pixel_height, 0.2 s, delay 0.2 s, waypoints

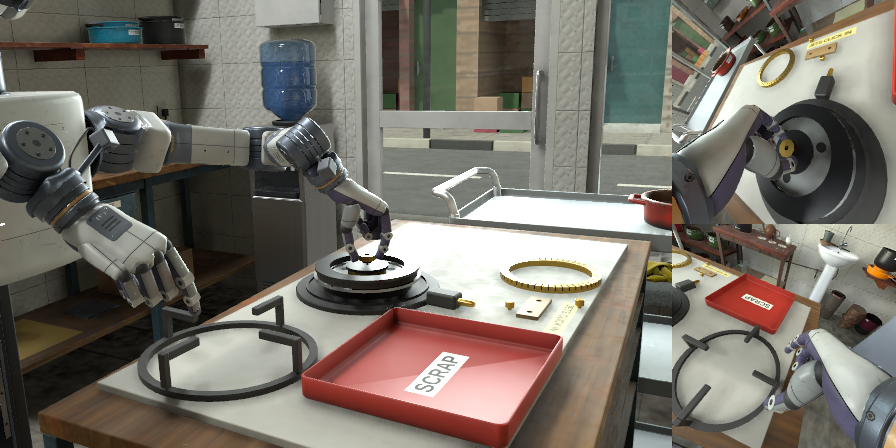R -218 272 774, 17 93 33, 89 1 -46, 55, tips 15 -1 125, 15 94 125, 7 44 74, -10 40 66, -21 39 60. L 46 327 1145, 0 100 1, -98 0 -21, 16, tips 15 -24 124, 15 -67 125, 6 -43 74, -10 -40 66, -22 -39 60. Base. Camera 406, -1 23 97, 100 3 0

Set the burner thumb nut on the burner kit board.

R161299133500500500499t500500500i500500501m500500500r500500499l500500500 L367252079499501500484t500490498i501511497m500500497r500500498l501500497
